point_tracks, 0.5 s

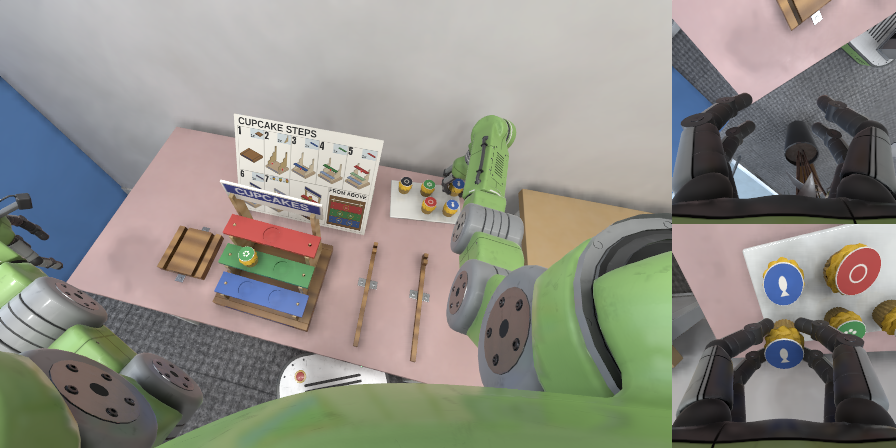R 382 -114 926, 3 39 92, -96 -24 14, 22, tips 18 -18 147, 18 20 146, -18 19 146, -18 -19 146. L -616 64 605, 0 47 88, 67 65 -35, 71, tips 18 44 146, 18 -43 146, -18 -44 147, -18 44 146. Base. Camera 829, 0 -48 -88
0: (470.2, 165.3, 0.816)
1: (462.0, 188.5, 0.923)
2: (448.6, 185.5, 0.929)
3: (0.018, -0.018, 0.147)
4: (0.018, 0.020, 0.146)
5: (-0.018, 0.019, 0.146)
6: (-0.018, -0.019, 0.146)
10: (-24.7, 227.3, 0.500)
11: (45.2, 269.7, 0.589)
12: (31.5, 239.3, 0.621)
13: (0.018, 0.044, 0.146)
14: (0.018, -0.043, 0.146)
15: (-0.018, -0.044, 0.147)
16: (-0.018, 0.044, 0.146)
base: (0.000, 0.000, 0.000)

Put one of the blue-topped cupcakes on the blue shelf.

0: (470.9, 161.7, 0.802)
1: (462.2, 185.6, 0.910)
2: (449.2, 182.7, 0.915)
3: (0.018, -0.017, 0.147)
4: (0.018, 0.019, 0.146)
6: (-0.018, -0.018, 0.146)
10: (-24.6, 227.2, 0.500)
11: (45.4, 269.6, 0.589)
12: (31.6, 239.0, 0.622)
14: (0.018, -0.044, 0.147)
